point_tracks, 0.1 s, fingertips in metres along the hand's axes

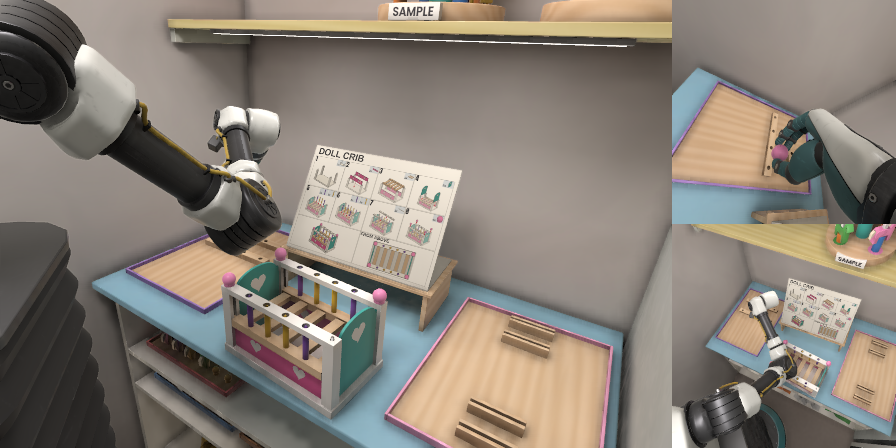R -249 -64 1051, -4 91 41, -65 -34 68, 18, tips 15 28 124, 24 61 125, 6 62 126, -10 43 56, -22 42 51. Base. Camera 601, 3 -92 -40
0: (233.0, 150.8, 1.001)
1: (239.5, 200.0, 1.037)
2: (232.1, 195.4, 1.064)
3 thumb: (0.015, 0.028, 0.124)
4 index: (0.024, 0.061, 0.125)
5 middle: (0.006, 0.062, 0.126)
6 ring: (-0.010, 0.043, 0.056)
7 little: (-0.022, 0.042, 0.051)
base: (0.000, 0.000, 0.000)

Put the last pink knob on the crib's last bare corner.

0: (232.6, 150.6, 1.000)
1: (237.8, 198.9, 1.042)
2: (233.3, 196.1, 1.058)
3 thumb: (0.016, 0.043, 0.119)
4 index: (0.023, 0.054, 0.123)
5 middle: (0.006, 0.054, 0.123)
7 little: (-0.021, 0.042, 0.051)
base: (-0.017, 0.013, -0.113)
